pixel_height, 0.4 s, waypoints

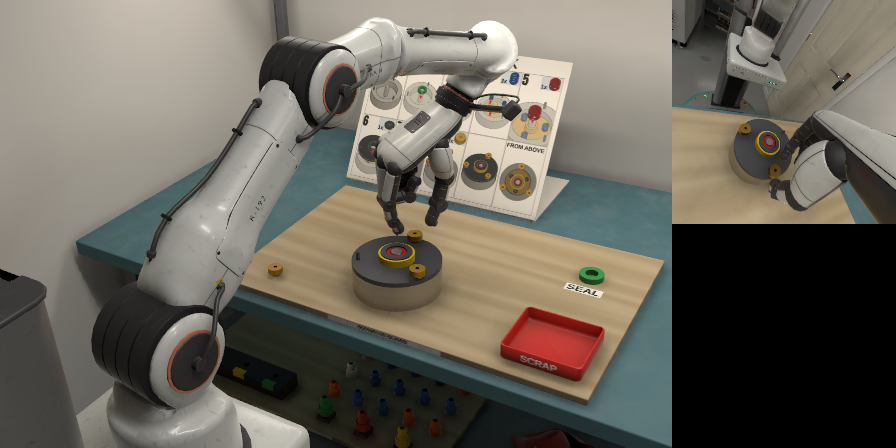R 93 670 1203, 0 100 0, -94 -1 -35, 21, tips 21 37 177, 22 97 178, 9 62 105, -14 57 94, -30 55 85. Base. Camera 776, -3 49 87, 100 6 0

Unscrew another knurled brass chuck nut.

R414228087500500499499t500501500i500500500m500500500r500500500l500500500 B500500500
